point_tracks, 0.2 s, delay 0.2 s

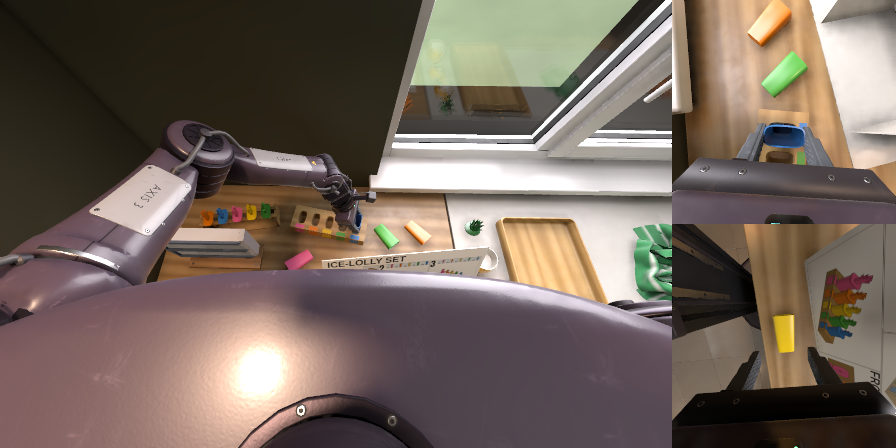R 128 331 620, -4 40 91, 4 -91 40, 65. L 72 -6 825, 37 45 81, -22 89 -39, 49. Base. Head 0 66. Camera 849, 0 -40 -92
0: (398.8, 358.5, 0.511)
1: (386.2, 372.9, 0.603)
2: (384.7, 335.2, 0.637)
10: (344.1, 203.0, 0.728)
11: (354.3, 230.5, 0.812)
12: (358.1, 212.3, 0.839)
base: (0.000, 0.000, 0.000)
head: (0.001, 1.153)

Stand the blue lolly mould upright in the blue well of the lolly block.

0: (398.8, 358.6, 0.511)
1: (386.2, 372.9, 0.603)
2: (384.7, 335.2, 0.637)
10: (344.0, 204.4, 0.737)
11: (354.3, 230.1, 0.823)
12: (357.6, 214.6, 0.846)
